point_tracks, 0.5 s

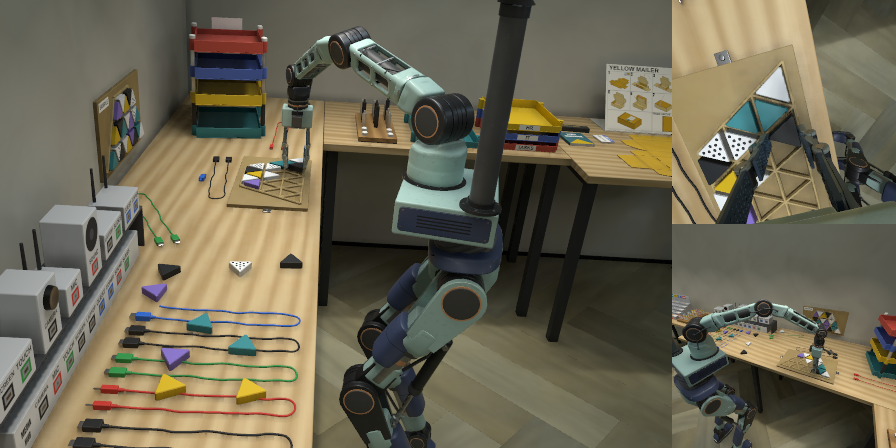R -131 -203 2123, -7 90 43, 100 6 4, 46. Base. Camera 788, 7 -90 -43
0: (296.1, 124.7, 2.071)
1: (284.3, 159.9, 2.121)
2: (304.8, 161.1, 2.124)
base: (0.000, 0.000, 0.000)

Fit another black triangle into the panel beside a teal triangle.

0: (296.0, 126.7, 2.074)
1: (285.0, 161.8, 2.124)
2: (304.0, 163.0, 2.126)
